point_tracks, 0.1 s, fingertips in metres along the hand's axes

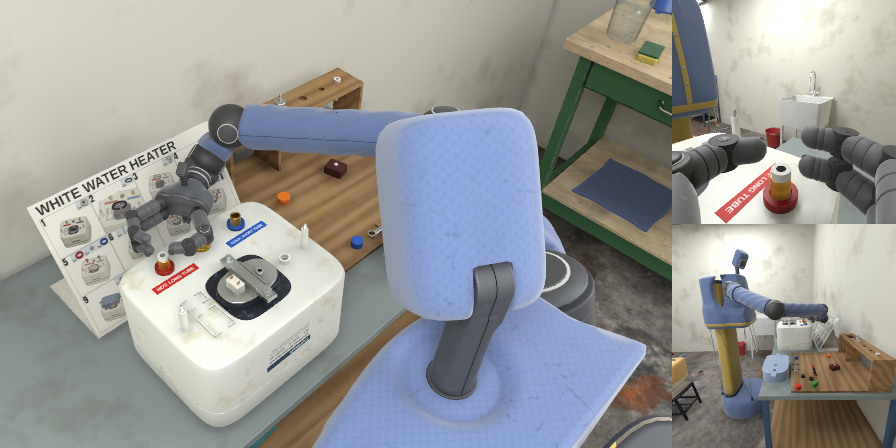R -318 46 1149, -19 68 -71, -98 -14 13, 30, tips 0 -27 158, 15 26 160, -15 25 160. Base. Camera 1113, 7 -71 -70
0: (181.3, 204.6, 1.234)
1: (170.6, 250.8, 1.146)
2: (144.4, 246.8, 1.152)
3 thumb: (0.000, -0.027, 0.158)
4 index: (0.015, 0.026, 0.160)
5 middle: (-0.015, 0.025, 0.160)
base: (0.000, 0.000, 0.000)

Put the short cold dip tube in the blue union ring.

0: (181.6, 203.1, 1.235)
1: (171.0, 249.0, 1.146)
2: (144.7, 245.1, 1.153)
3 thumb: (0.000, -0.027, 0.159)
4 index: (0.015, 0.025, 0.160)
